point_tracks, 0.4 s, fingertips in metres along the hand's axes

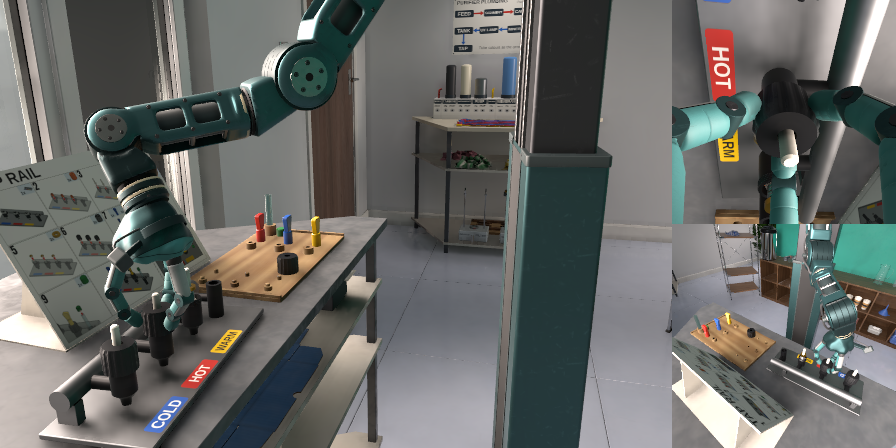R -243 122 796, -5 93 35, -80 -25 55, 36, tips 0 -26 152, 23 13 152, -22 13 152. Base. Camera 439, -3 -96 -29
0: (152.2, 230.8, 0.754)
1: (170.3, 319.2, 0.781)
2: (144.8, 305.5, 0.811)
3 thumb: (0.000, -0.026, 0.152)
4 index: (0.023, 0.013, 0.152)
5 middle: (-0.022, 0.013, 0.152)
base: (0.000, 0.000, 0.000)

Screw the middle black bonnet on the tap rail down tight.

0: (142.9, 231.6, 0.749)
1: (152.9, 319.9, 0.777)
2: (160.5, 303.9, 0.815)
3 thumb: (0.000, -0.010, 0.145)
4 index: (0.003, 0.003, 0.143)
5 middle: (-0.002, 0.001, 0.141)
